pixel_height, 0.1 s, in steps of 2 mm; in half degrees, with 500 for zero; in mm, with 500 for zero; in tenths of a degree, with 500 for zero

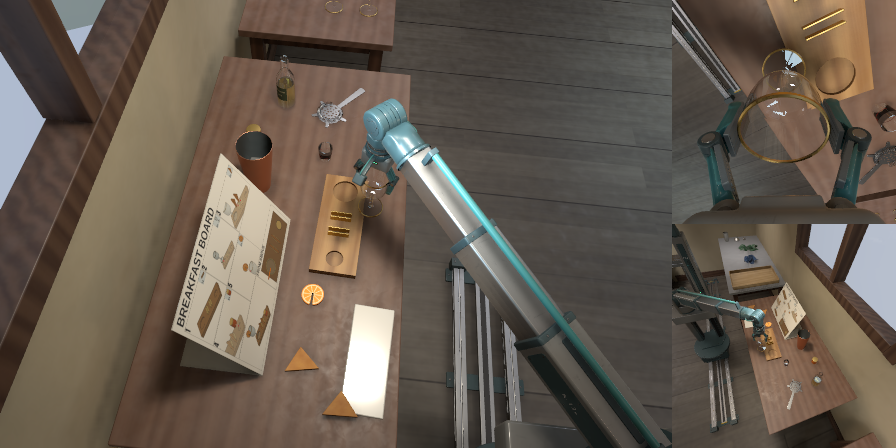R 139 1067 751, 1 100 0, -87 1 49, 72. Base. Camera 2046, 3 86 51, 100 -4 0

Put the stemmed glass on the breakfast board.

R353166485500500500494
